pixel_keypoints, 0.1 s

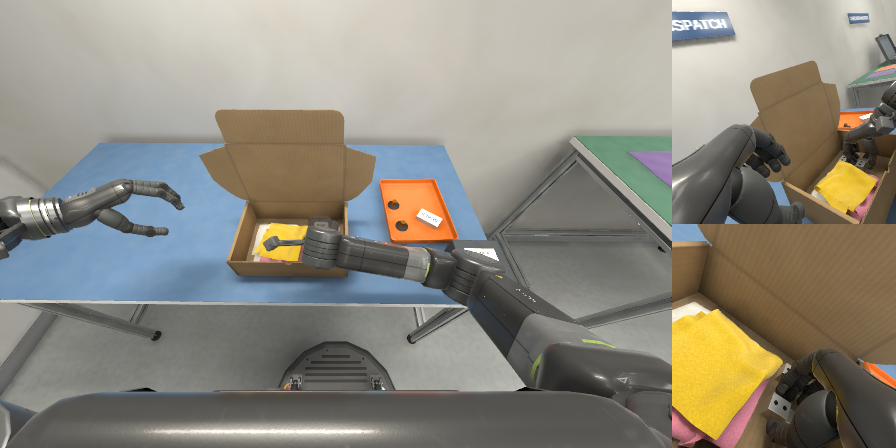R -56 55 645, -6 52 85, -2 -85 52, 29, tips 15 25 124, 21 68 125, 4 70 125, -13 69 122, -28 70 109. L -340 -14 455, 56 35 75, -47 88 -5, 44, tips 15 -17 124, 21 -76 125, 4 -76 125, -13 -76 122, -28 -78 110. Base. Head 0 52. Camera 1380, 0 -59 -81

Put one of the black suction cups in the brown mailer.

R479492492479536497480517490t500500499i500500500m500499500r500500500l500500500 L251448499326507500340470499t500500500r501499499l500500500 B500500500
